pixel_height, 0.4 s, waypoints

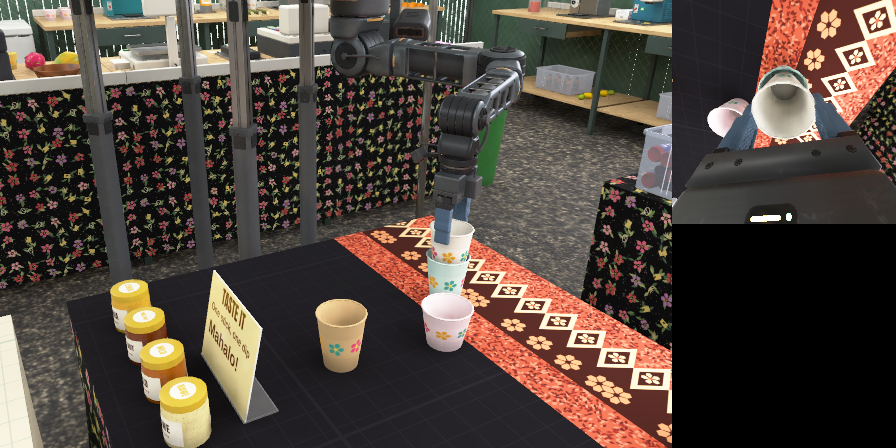R 227 503 1100, 0 100 0, 54 0 84, 75. Camera 658, 0 41 91, 100 -1 0

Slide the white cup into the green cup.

R449239133499500500499
